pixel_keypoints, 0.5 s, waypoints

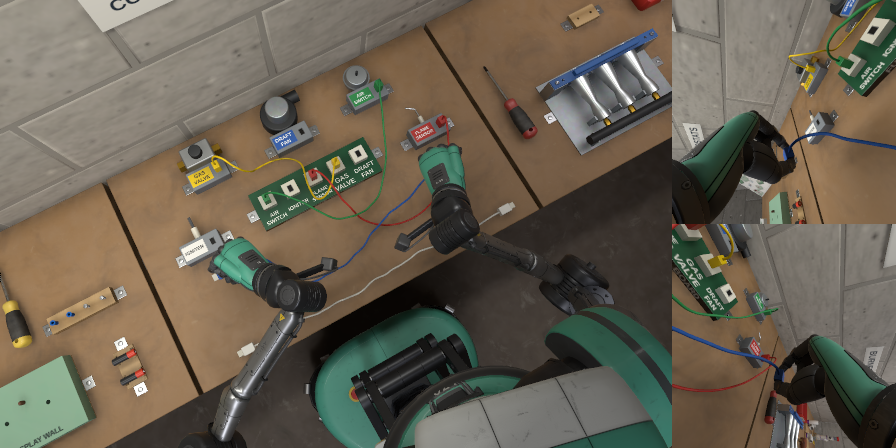R 216 -117 976, 46 -23 86, -49 -87 2, 3, tips 14 35 124, 17 62 126, 7 45 63, -10 42 56, -22 42 51. L -206 86 934, -57 36 74, 50 87 -3, 6, tips 15 -31 125, 16 -59 126, 7 -45 64, -10 -42 57, -22 -41 52. Base. Camera 1070, 0 -21 -98

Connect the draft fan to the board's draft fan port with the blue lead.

R585383468585391488580379486t503516494i501484494m500500500r500500501l500500500 L422459478413483506407469504t502484495i502516494m500500499r500500500l500499499 B500500500
